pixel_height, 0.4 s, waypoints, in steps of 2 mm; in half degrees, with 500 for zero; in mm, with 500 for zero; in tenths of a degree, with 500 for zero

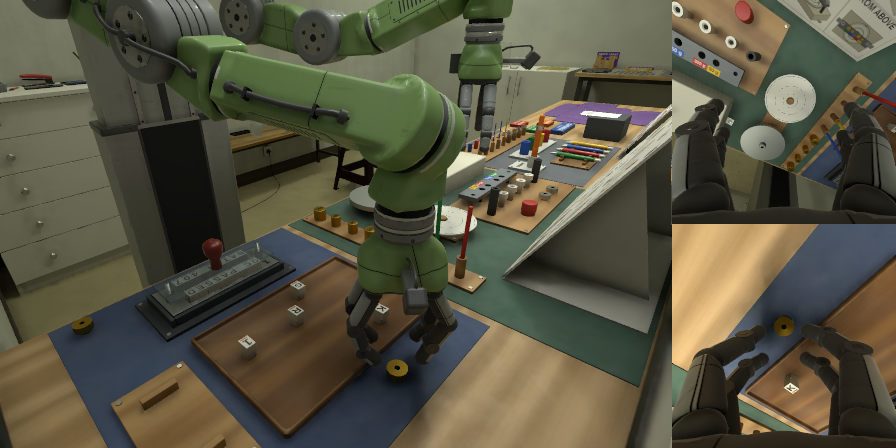R 62 334 340, -1 100 -1, -100 -1 -2, 37, tips 18 -27 146, 18 27 147, -18 27 146, -18 -27 146. L 241 177 698, 0 100 0, -25 0 -97, 126, tips 18 74 147, 18 -74 147, -18 -74 147, -18 74 147. Base. Camera 1172, -1 45 89, 100 3 0

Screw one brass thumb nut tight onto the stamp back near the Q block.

R394352411501500500463t500522495i500472492m500473493r500527493 L470132498 B500500500
